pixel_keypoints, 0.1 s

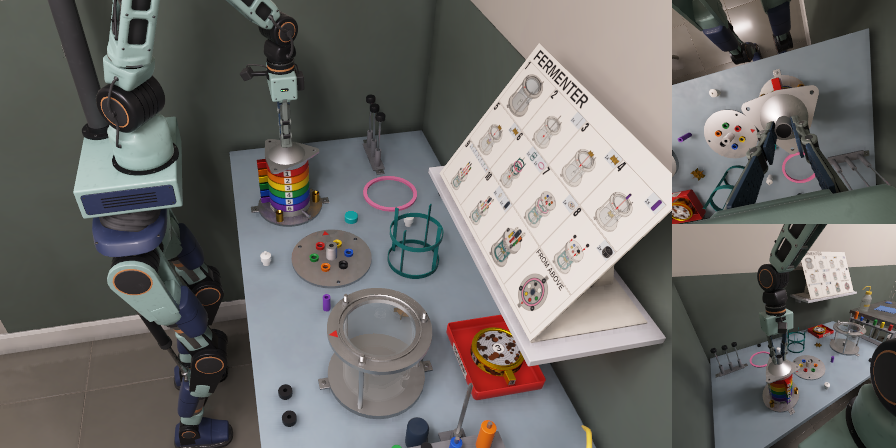R -127 -222 1503, 0 75 66, -20 -65 74, 27. Base. Camera 1065, 0 -75 -67

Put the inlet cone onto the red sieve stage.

R446304500450377497448357504 B500500500
